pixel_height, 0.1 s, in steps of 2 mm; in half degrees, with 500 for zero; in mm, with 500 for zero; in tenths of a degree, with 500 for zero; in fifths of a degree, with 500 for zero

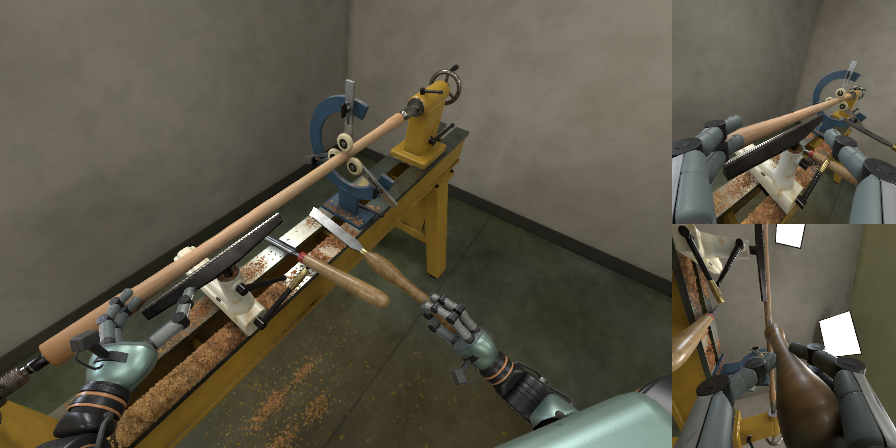R 191 575 324, -70 -28 65, 18 -96 -21, 12, tips 0 -15 143, 12 13 145, -12 16 145. L -299 462 273, 1 11 99, 99 -15 0, 89, tips 0 54 146, 12 -53 147, -12 -53 147. Base. Head -17 46. Camera 1659, 0 72 70, 100 0 0

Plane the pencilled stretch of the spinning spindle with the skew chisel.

R426299537500501499488t500519491i500486494m500480490 L142322594508484492501t500500500i500500500m500499500 B500500500
